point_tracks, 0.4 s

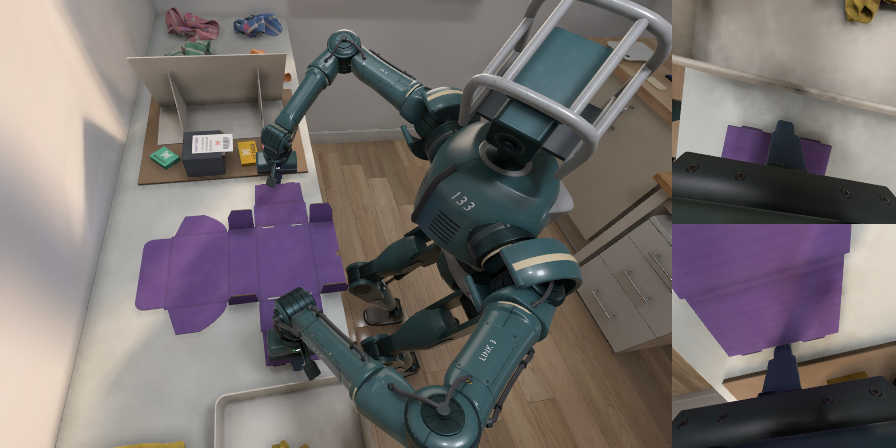R -180 -137 1063, -14 38 92, -98 7 -18, 0. L -84 307 759, -5 75 66, -98 9 -18, 0. Base. Camera 815, 10 -58 -81
0: (275.6, 156.7, 0.953)
1: (279.5, 178.1, 1.064)
2: (272.9, 178.5, 1.061)
10: (295.1, 334.0, 0.680)
11: (291.9, 364.0, 0.758)
12: (301.0, 362.5, 0.761)
base: (0.000, 0.000, 0.000)

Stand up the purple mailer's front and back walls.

0: (275.4, 157.6, 0.938)
1: (279.5, 179.3, 1.050)
2: (272.7, 179.7, 1.046)
10: (294.7, 325.8, 0.681)
11: (291.6, 356.1, 0.760)
12: (300.7, 354.7, 0.764)
